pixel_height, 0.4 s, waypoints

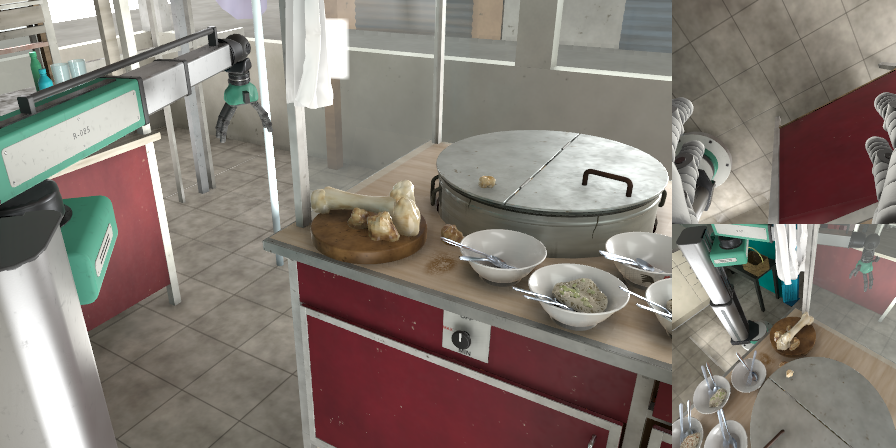R -292 561 1779, -3 99 12, 89 -3 46, 126, tips 18 -73 147, 18 73 147, -18 73 147, -18 -73 147. Camera 707, -2 44 90, 100 4 0

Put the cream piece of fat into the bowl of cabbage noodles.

R239137149506458489472t500515500i500481500m500481500r500519500
